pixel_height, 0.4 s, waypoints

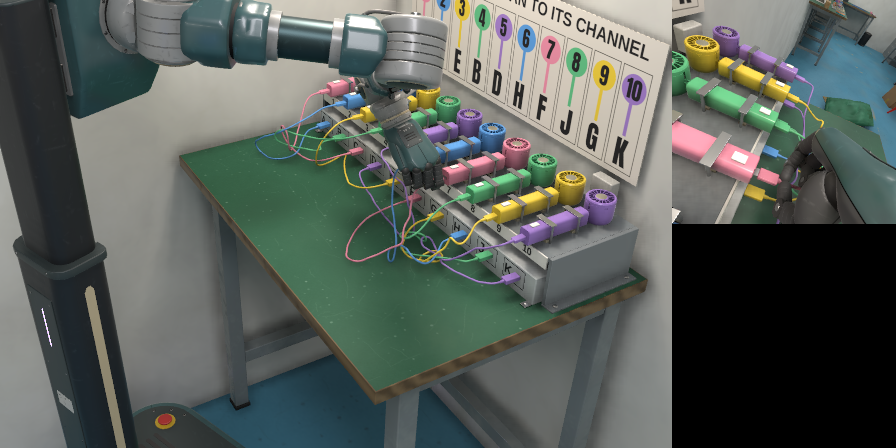R 175 781 1315, 21 96 17, 43 7 -90, 0, tips 17 40 106, 19 53 108, 7 45 63, -10 43 56, -22 42 51. Base. Camera 892, 0 55 83, 100 0 0

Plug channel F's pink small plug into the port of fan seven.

R430183113502502498501t504519487i504481485m500500500r500500501l500500500 B500500500
